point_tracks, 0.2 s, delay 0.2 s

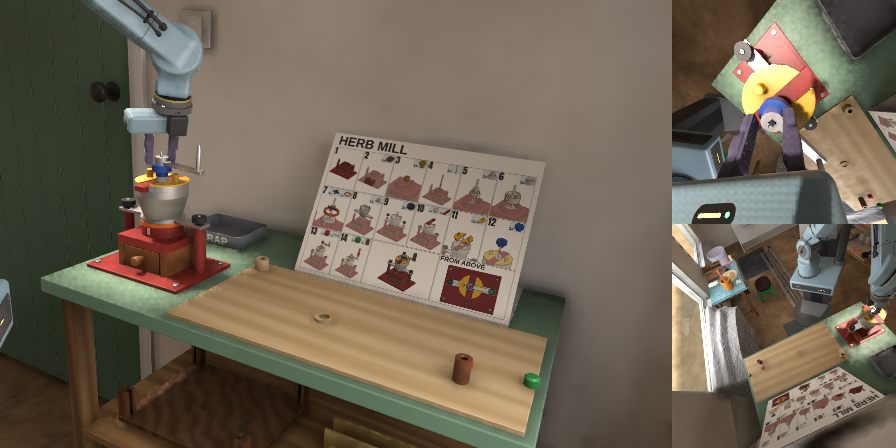R -313 -127 1019, -22 84 49, 83 -10 55, 30. Base. Camera 429, 7 -95 -30
0: (172.2, 93.2, 0.960)
1: (153.8, 155.3, 1.005)
2: (180.4, 154.4, 1.032)
base: (0.000, 0.000, 0.000)

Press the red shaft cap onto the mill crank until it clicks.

0: (173.4, 92.0, 0.960)
1: (155.1, 154.2, 1.005)
2: (181.6, 153.3, 1.033)
